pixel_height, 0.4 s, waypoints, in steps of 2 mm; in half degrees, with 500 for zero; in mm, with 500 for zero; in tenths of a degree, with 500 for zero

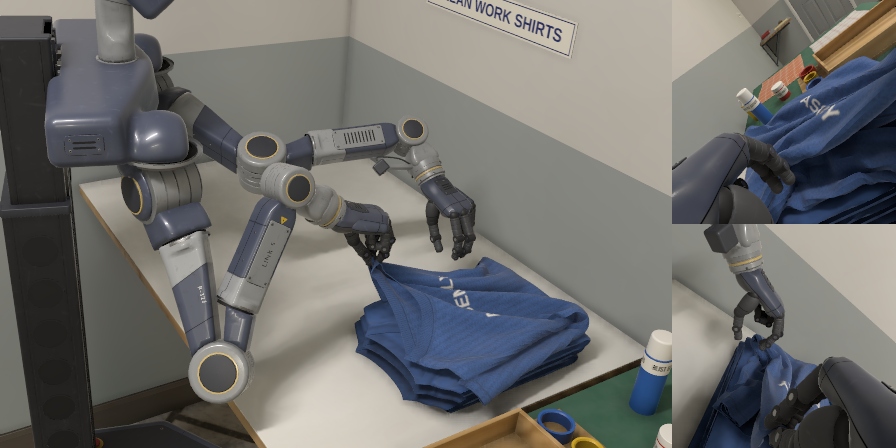R 111 712 1209, 27 96 11, 88 -29 37, 0, tips 13 41 125, 25 50 126, 6 52 125, -10 43 56, -22 42 51. L 270 769 1352, 15 97 -19, -59 24 77, 37, tips 15 -21 124, 24 -73 125, 7 -73 125, -10 -40 66, -22 -39 60. Base. Camera 1692, 3 47 88, 100 -7 0

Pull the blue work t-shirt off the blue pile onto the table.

R371256490500500500501t504521491i496489496m499492496r500500500l500500500 L451254456502502502500t500500500i500500500m500500499r500500500l500500500 B500500500
